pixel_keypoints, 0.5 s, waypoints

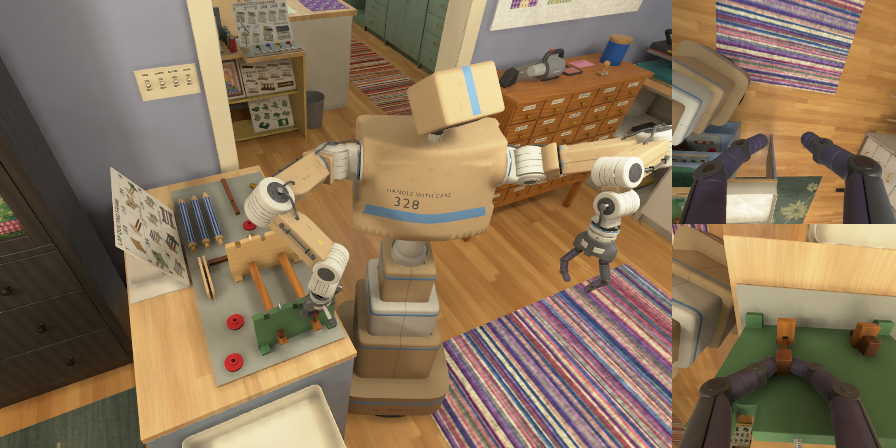R -61 260 1176, -14 51 85, -90 29 -32, 9, tips 0 -14 145, 0 12 146. L 623 150 1024, -3 83 55, 60 46 -66, 34, tips 0 26 146, 0 -25 147. Base. Camera 1116, 3 -73 -69

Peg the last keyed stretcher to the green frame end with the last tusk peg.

R483612508481630506475635508t500527485i500460473 L757529500750594500729577500i500500500 B500500500
